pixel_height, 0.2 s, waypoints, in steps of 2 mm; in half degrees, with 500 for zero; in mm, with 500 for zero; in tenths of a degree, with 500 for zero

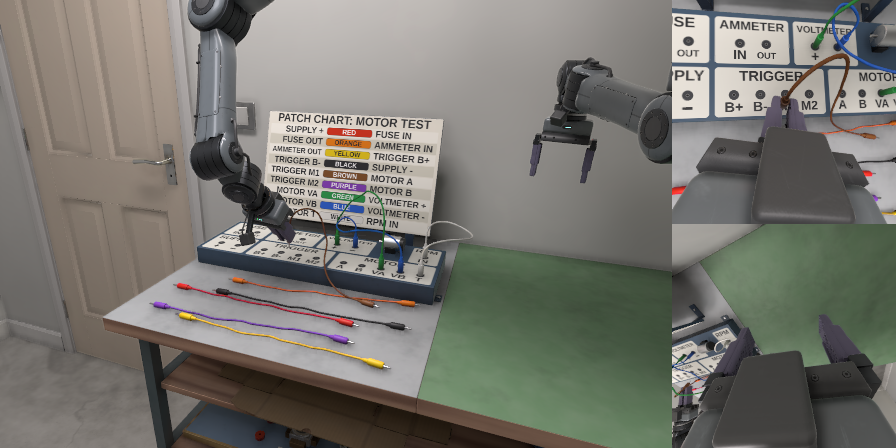R 511 231 978, -2 100 1, 86 2 -51, 94. L -114 381 963, 34 76 56, 86 -1 -51, 11. Base. Camera 1353, 0 34 94, 100 -1 0

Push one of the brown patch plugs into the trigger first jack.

R557173560500501499500 L293238478507493496489 B500500500
